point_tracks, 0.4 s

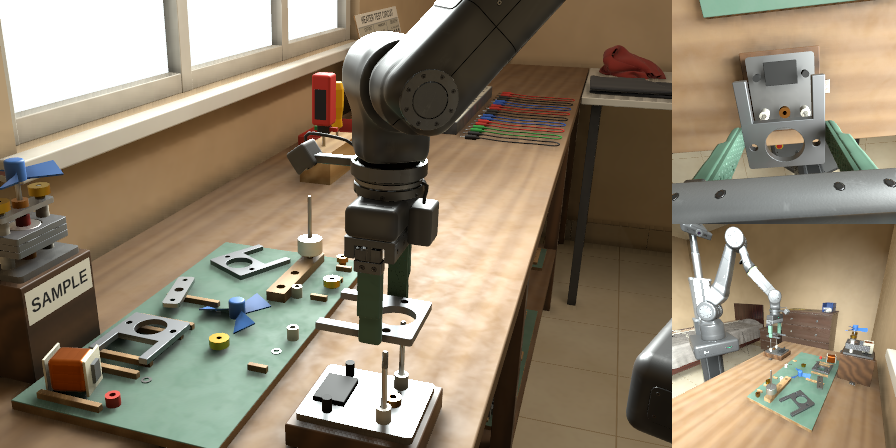R 48 83 715, 0 94 35, 35 -33 88, 81. Base. Camera 466, 0 -94 -35
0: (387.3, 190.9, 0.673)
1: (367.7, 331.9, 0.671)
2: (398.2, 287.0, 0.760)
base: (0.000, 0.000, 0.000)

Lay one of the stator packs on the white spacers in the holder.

0: (386.8, 201.5, 0.676)
1: (369.5, 339.5, 0.678)
2: (396.1, 297.9, 0.759)
